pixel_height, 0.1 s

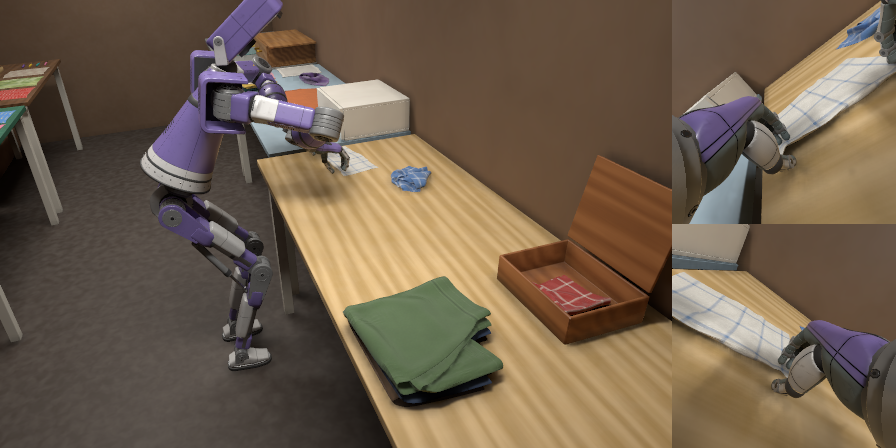R -38 795 1858, 23 97 7, 93 -24 29, 26, tips 15 26 125, 21 67 125, 4 68 125, -13 68 122. L -118 798 2059, 23 97 7, -93 24 -29, 26, tips 15 -26 124, 21 -67 125, 4 -68 125, -12 -68 121. Base. Camera 820, -3 49 87, 100 5 0

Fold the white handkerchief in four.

R335167025500500501499t500500500i500500499m500500500r500500500 L316150023500500501499t500500500i500500500m500500500r500500500 B500500500
